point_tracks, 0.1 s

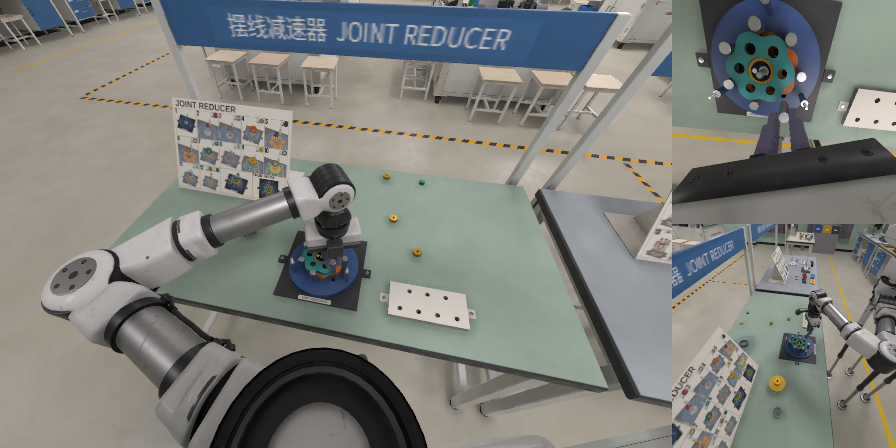R -7 86 604, 0 66 75, 99 -11 10, 15. Base. Head -9 49. Camera 1425, 0 -66 -75
0: (331.7, 226.8, 0.514)
1: (324.9, 260.7, 0.603)
2: (339.4, 258.9, 0.606)
base: (0.000, 0.000, 0.000)
head: (-0.149, 0.849)

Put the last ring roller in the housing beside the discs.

0: (331.8, 228.1, 0.517)
1: (328.0, 261.2, 0.606)
2: (336.3, 260.2, 0.608)
